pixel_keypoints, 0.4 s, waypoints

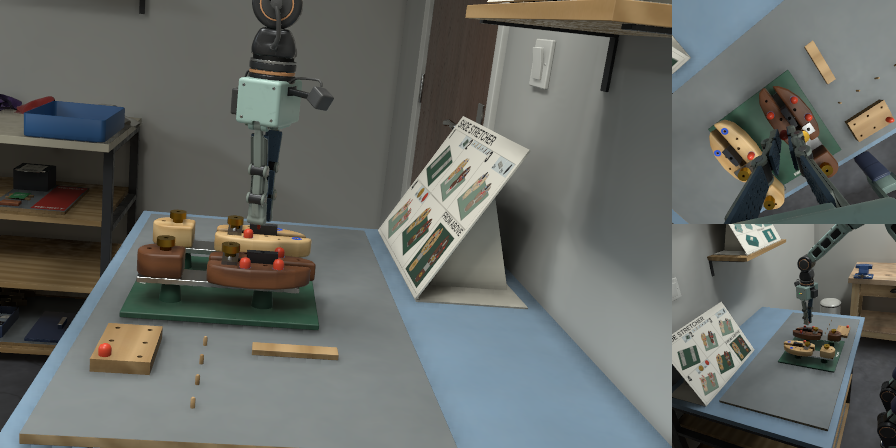R -106 -22 1110, -11 96 24, -27 21 -94, 13. Base. Camera 1229, 10 -96 -25

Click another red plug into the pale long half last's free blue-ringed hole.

R466346580461461572456464585 B500500500
